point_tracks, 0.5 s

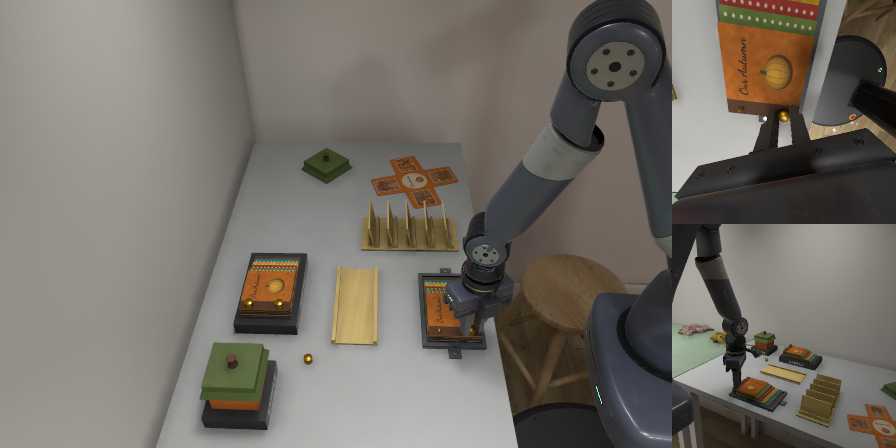R 252 191 1009, 4 75 66, 94 -26 23, 18. Base. Camera 869, -5 -75 -66
0: (479.3, 282.1, 0.930)
1: (461.7, 329.1, 1.005)
2: (479.9, 322.9, 1.014)
base: (0.000, 0.000, 0.000)

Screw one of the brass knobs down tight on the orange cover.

0: (479.1, 282.2, 0.930)
1: (466.0, 327.8, 1.007)
2: (475.3, 324.1, 1.012)
